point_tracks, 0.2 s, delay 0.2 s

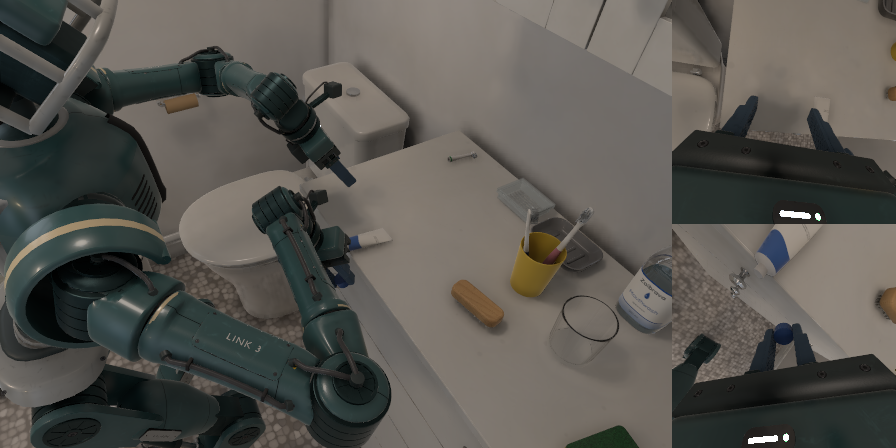R 8 98 871, 46 56 69, 89 -22 -41, 24. L 8 -107 937, 52 47 71, 38 62 -69, 70. Camera 708, 1 -69 -72
0: (306.1, 242.2, 0.788)
1: (328.7, 279.9, 0.880)
2: (350.7, 275.6, 0.862)
10: (304.3, 129.1, 0.852)
11: (348.8, 180.2, 0.906)
12: (330.5, 154.9, 0.968)

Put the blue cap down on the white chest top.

0: (357.2, 215.1, 0.777)
1: (368.3, 258.5, 0.867)
2: (379.2, 259.7, 0.859)
10: (295.9, 115.0, 0.864)
11: (340.9, 166.3, 0.917)
12: (323.8, 142.6, 0.980)
